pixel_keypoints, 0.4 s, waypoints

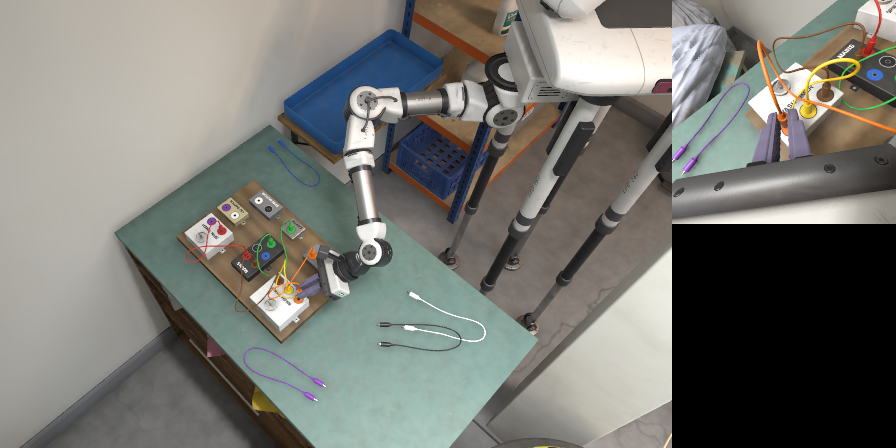R -85 168 1407, -80 45 40, -20 -82 53, 10. Base. Camera 1385, 2 -54 -84

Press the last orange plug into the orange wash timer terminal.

R504572505467606507465595503 B500500500
